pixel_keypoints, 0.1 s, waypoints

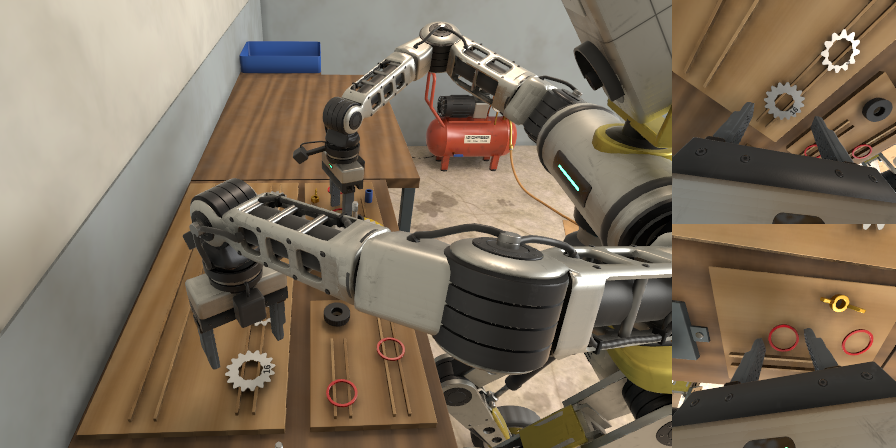R 11 -34 979, -1 82 57, -38 -53 76, 55. L -120 160 606, -1 82 57, 85 -29 45, 81. Base. Camera 554, 1 -82 -57

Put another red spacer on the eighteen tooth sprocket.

R505403503511491502498465502 L400575500 B500500500
